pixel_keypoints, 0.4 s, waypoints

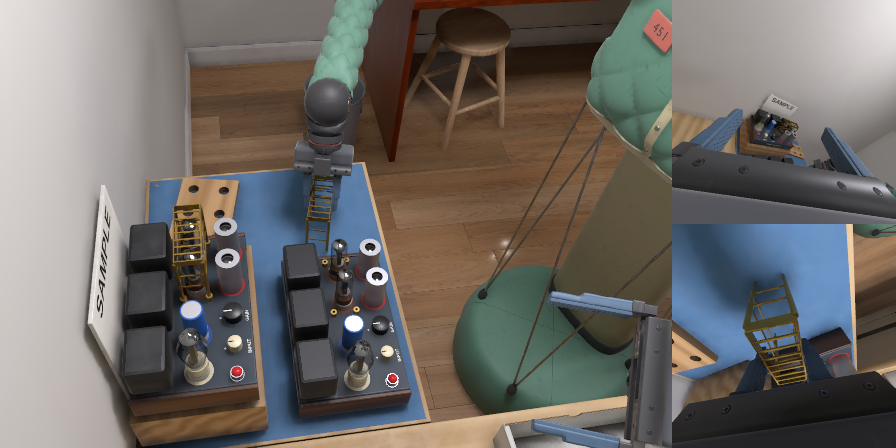R -30 -43 1266, -7 88 47, 99 10 -3, 44. L 208 132 601, -96 -16 22, 21 -95 25, 110. Base. Camera 1061, 4 -62 -78

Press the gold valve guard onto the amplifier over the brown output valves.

R488374489472457489498461489 L849745500724605500706808500 B500500500
